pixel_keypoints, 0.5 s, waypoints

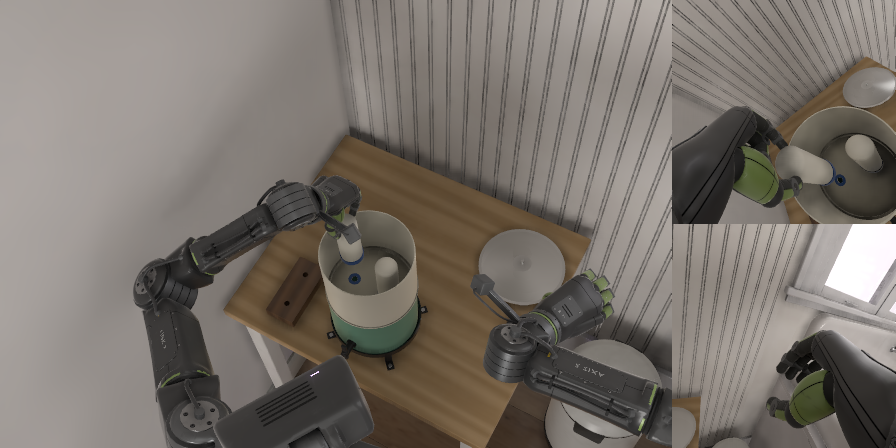R 374 108 1376, 30 0 95, 78 -57 -25, 31, tips 15 24 125, 21 70 125, 4 70 125, -13 70 122, -27 72 109. L 16 -4 1585, 9 49 87, -55 75 -37, 23, tips 15 -20 124, 15 -72 125, 6 -45 63, -11 -43 56, -22 -42 51. Base. Camera 1771, -10 -50 -86

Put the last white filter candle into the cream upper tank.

R731609500718614500749585500t500499500i500500500m501499499r500500500l500500500 L504480540505536540513519536t502477494i503523494m500500500r500500500l500500500 B500500500
